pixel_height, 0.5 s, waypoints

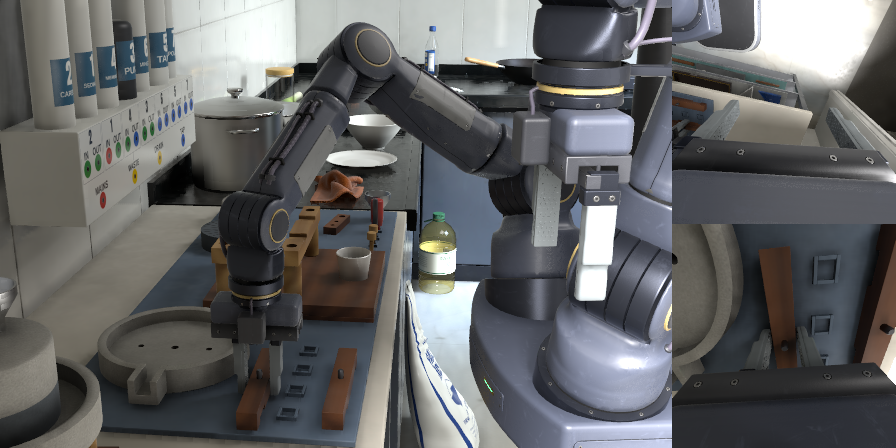R -103 539 1013, 0 100 0, 99 0 -10, 32. L 181 229 639, 0 100 0, 4 0 -100, 110. Base. Camera 565, 0 30 95, 100 0 0

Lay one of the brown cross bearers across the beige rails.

R258378030500501500468 L565254336500500500500 B500500500
